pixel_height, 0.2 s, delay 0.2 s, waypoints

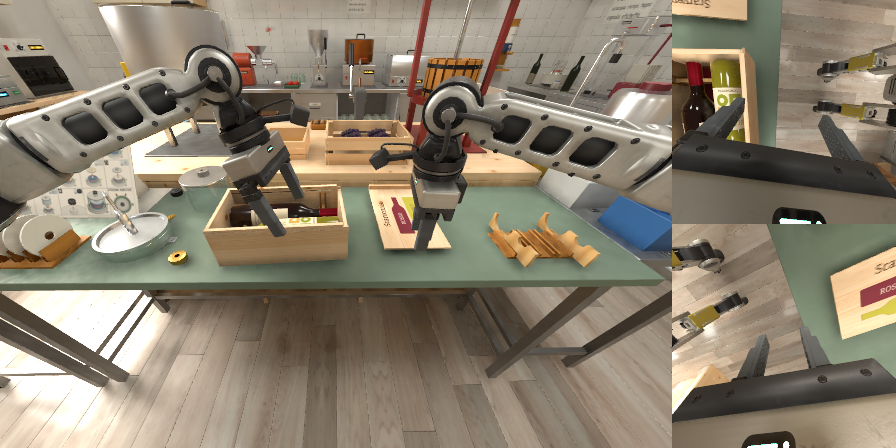R 152 270 307, 4 100 0, 15 -1 99, 44. L -85 231 330, 34 94 -5, -15 1 -99, 104. Base. Camera 450, 0 63 78, 100 0 0

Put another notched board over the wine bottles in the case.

R419233178500500500500 L288208217500500500500 B573494405
